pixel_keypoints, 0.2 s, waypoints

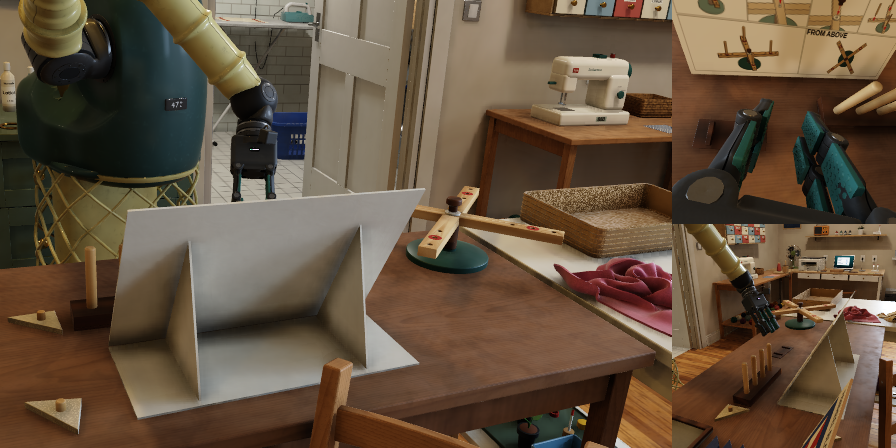R -144 -10 1305, 3 94 -33, -99 -3 -16, 34. Camera 567, 8 -94 -33

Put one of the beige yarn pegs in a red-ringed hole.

R340421471367508464334511454
